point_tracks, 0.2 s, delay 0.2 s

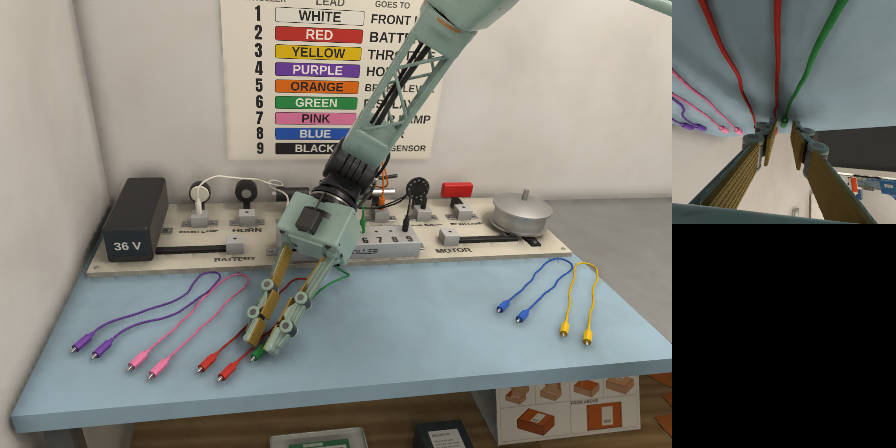R -111 176 769, -42 83 -37, 88 27 -38, 26. Base. Camera 1414, 6 -87 -49
0: (298.6, 268.1, 0.813)
1: (253.2, 328.3, 0.778)
2: (277.4, 338.7, 0.761)
base: (0.000, 0.000, 0.000)

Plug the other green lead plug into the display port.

0: (298.5, 270.5, 0.816)
1: (259.9, 333.5, 0.776)
2: (270.5, 338.1, 0.768)
